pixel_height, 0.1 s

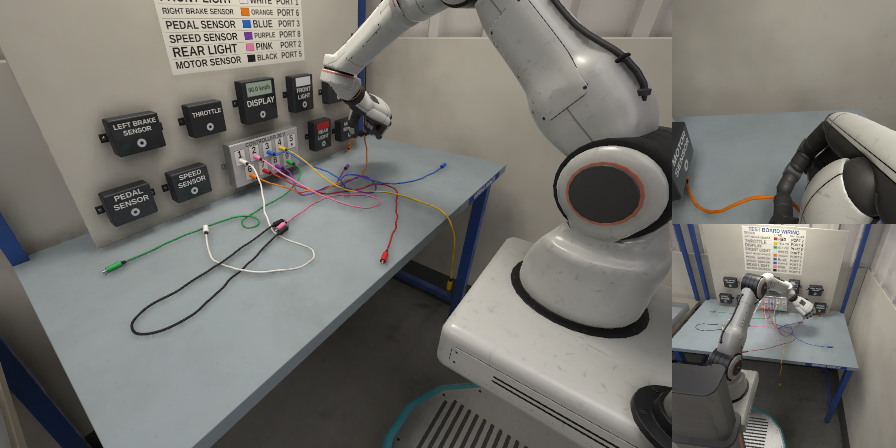R 85 316 1082, -15 89 43, 94 0 34, 0, tips 25 55 155, 27 73 158, 9 64 89, -15 61 79, -31 59 72. Base. Camera 422, -1 52 86, 100 2 0

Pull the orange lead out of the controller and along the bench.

R363136106t501510495i502490493m500500499r500500500l501500501
